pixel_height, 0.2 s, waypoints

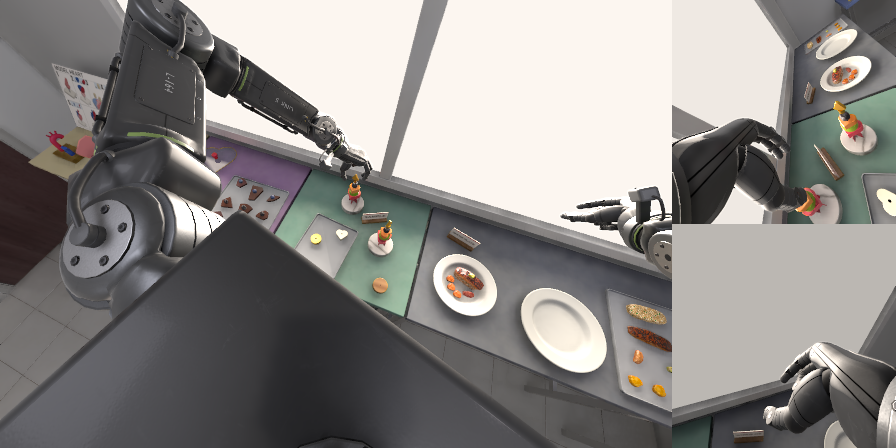R 485 398 243, -26 82 50, 88 0 47, 21, tips 13 16 104, 13 63 105, 5 37 63, -9 34 55, -18 32 50. L 55 546 456, 0 100 0, -99 0 -13, 45, tips 13 -11 104, 20 -68 105, 6 -68 105, -8 -34 56, -18 -32 50. Base. Head 37 62. Camera 819, 0 88 47, 100 0 0

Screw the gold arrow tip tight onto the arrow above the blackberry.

done
